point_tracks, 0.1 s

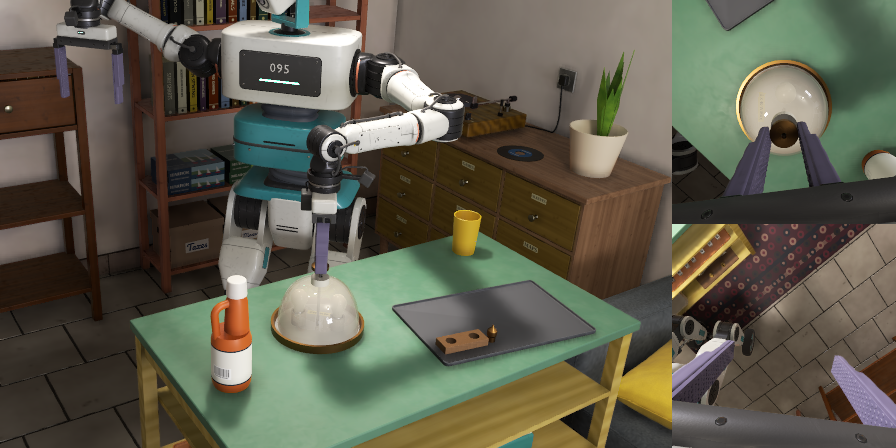R -581 -307 1890, -5 91 42, -97 -14 19, 128. L -31 80 1636, -5 91 42, 3 42 -91, 35. Base. Camera 914, 5 -91 -42
0: (86.7, 43.5, 1.840)
1: (119.4, 97.5, 1.876)
2: (62.4, 90.7, 1.904)
10: (322.3, 208.3, 1.585)
11: (319.9, 268.0, 1.611)
12: (319.6, 255.5, 1.661)
base: (0.000, 0.000, 0.000)

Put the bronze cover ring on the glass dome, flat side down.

0: (86.7, 43.5, 1.840)
1: (119.4, 97.5, 1.877)
2: (62.4, 90.6, 1.904)
10: (322.2, 210.6, 1.588)
11: (319.8, 269.6, 1.615)
12: (319.5, 258.1, 1.661)
